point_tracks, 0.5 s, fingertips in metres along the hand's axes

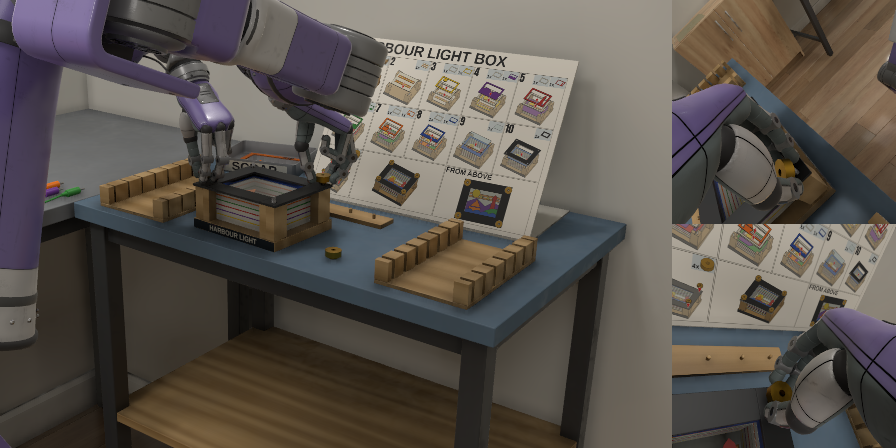R -20 -78 1443, -3 94 33, 95 -7 30, 16, tips 16 30 124, 24 61 125, 7 61 125, -10 43 56. L -206 -81 1440, -2 94 34, -63 -28 73, 15, tips 16 -30 124, 24 -58 124, 7 -62 126, -10 -43 56. Base. Camera 503, 2 -94 -34
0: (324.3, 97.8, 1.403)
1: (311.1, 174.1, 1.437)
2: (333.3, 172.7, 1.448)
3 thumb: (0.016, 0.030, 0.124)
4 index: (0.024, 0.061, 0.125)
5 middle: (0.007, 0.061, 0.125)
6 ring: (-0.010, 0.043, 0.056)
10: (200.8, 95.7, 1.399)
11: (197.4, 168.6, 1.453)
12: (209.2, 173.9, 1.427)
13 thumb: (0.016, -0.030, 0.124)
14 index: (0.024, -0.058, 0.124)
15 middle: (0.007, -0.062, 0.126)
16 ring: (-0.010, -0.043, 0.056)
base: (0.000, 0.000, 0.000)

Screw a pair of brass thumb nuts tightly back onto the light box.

0: (323.8, 98.4, 1.403)
1: (315.7, 174.3, 1.440)
2: (329.2, 173.7, 1.445)
3 thumb: (0.017, 0.042, 0.121)
4 index: (0.023, 0.055, 0.123)
5 middle: (0.006, 0.056, 0.123)
10: (200.9, 95.5, 1.398)
11: (200.7, 169.6, 1.447)
12: (206.2, 172.8, 1.431)
13 thumb: (0.015, -0.041, 0.121)
14 index: (0.023, -0.056, 0.124)
15 middle: (0.006, -0.054, 0.123)
